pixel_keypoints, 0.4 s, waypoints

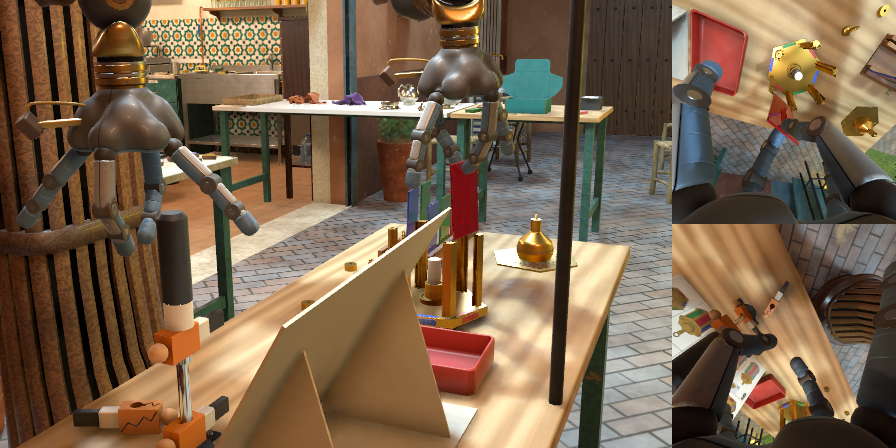R -246 14 928, 2 97 24, 20 -24 95, 35, tips 0 -27 179, 146 0 157, 0 27 179, -146 0 158. L 201 -97 1195, 8 95 31, -66 -18 73, 0, tips 0 8 178, 115 0 177, 0 -9 178, -116 0 177. Base. Camera 474, -2 -97 -24

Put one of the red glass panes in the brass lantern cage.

R292371500291524502309509498t500500500i500500500m500499499r500500500 L624301502618414502631417499t500477484i500500500m500533475r500500500 B500500500
